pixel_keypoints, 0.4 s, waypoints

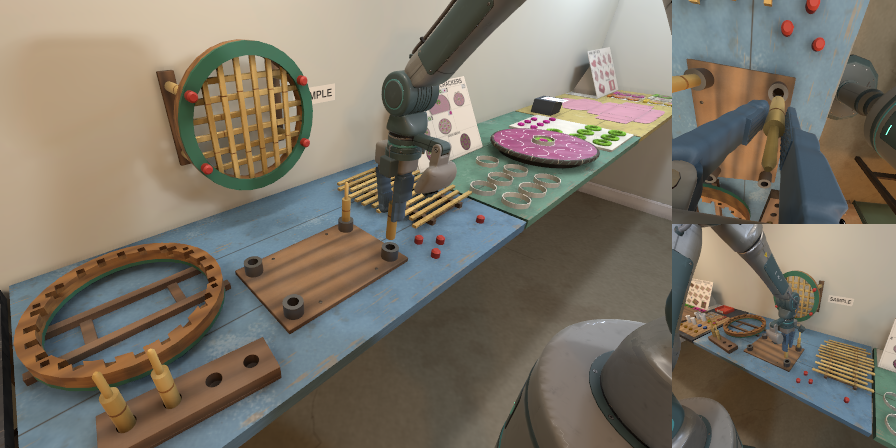R 129 -21 736, 0 85 53, 55 44 -71, 20. Base. Camera 516, 0 -84 -54

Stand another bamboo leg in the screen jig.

R565416518555488512564497522 B500500500
